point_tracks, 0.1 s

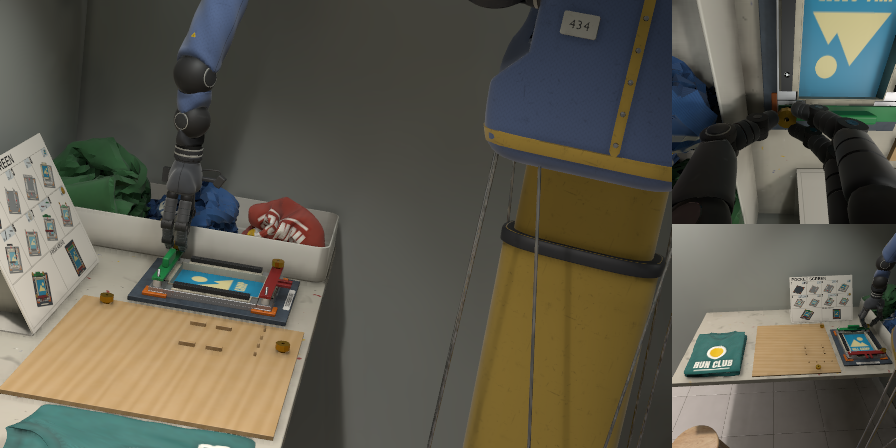R -339 32 2302, -15 95 28, -13 26 -96, 13, tips 0 -18 177, 15 18 178, -15 17 178. Camera 803, 15 -95 -28
0: (183.9, 184.3, 2.268)
1: (179.9, 235.5, 2.318)
2: (175.8, 239.8, 2.286)
3: (0.000, -0.018, 0.177)
4: (0.015, 0.018, 0.178)
5: (-0.015, 0.017, 0.178)

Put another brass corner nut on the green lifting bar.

0: (184.7, 184.0, 2.268)
1: (181.9, 236.6, 2.310)
2: (175.7, 238.1, 2.294)
3: (0.000, -0.008, 0.172)
4: (0.015, 0.011, 0.175)
5: (-0.015, 0.007, 0.174)
